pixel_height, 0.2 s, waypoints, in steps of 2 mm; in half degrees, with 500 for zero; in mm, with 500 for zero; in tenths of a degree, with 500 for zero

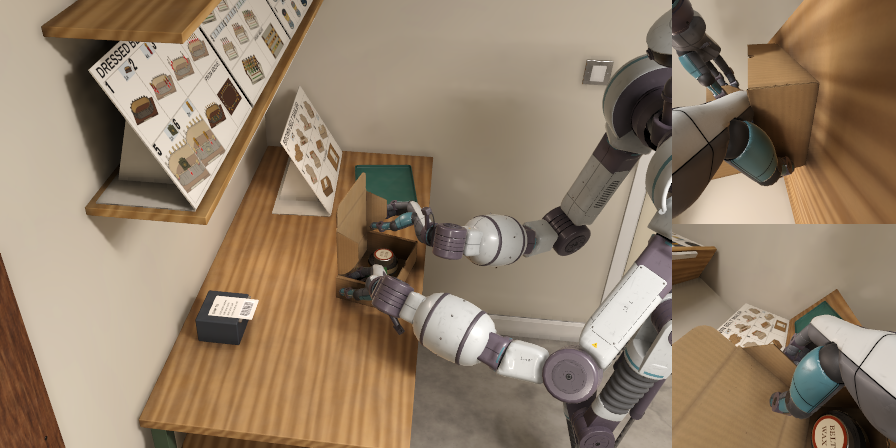R 119 1166 1710, -91 31 28, 30 -1 96, 44, tips 22 26 153, 31 90 155, 6 91 155. L 27 1269 1530, -75 52 41, -45 4 -89, 3, tips 21 -42 153, 31 -65 154, 6 -66 155. Base. Camera 2149, 0 57 82, 100 0 0

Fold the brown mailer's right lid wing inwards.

R374222491500483500498t500500500i500497499m500498499 L347288437501500502497t504471489i498515493m501511495 B500500500
